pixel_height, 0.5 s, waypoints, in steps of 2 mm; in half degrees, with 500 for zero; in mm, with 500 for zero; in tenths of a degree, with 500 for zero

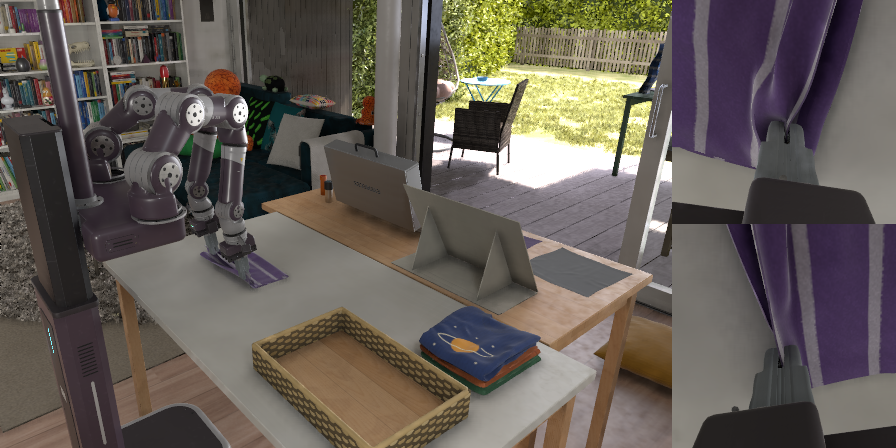R -281 767 1479, 10 99 13, 77 -16 62, 3. L -408 766 1653, 14 99 7, -77 15 -62, 2. Base. Camera 1602, 0 38 93, 100 0 0

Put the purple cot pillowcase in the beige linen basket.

R254254443494500505497 L223232443496500507499 B500500500
